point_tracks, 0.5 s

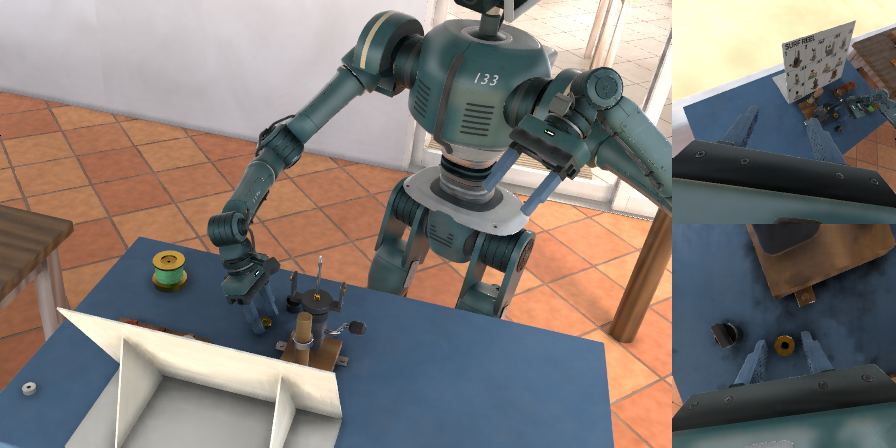R -143 190 1408, 30 87 40, -39 49 -78, 48. L 265 -45 1069, -63 77 1, -59 -49 65, 68. Base. Camera 970, 9 -83 -56
0: (242.9, 267.3, 1.360)
1: (271.8, 307.7, 1.434)
2: (256.0, 327.7, 1.381)
10: (558.3, 133.0, 1.067)
11: (487.3, 180.8, 1.097)
12: (530.4, 207.6, 1.040)
base: (0.000, 0.000, 0.000)

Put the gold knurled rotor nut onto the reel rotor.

0: (243.1, 268.3, 1.362)
1: (271.9, 308.7, 1.435)
2: (256.1, 328.7, 1.383)
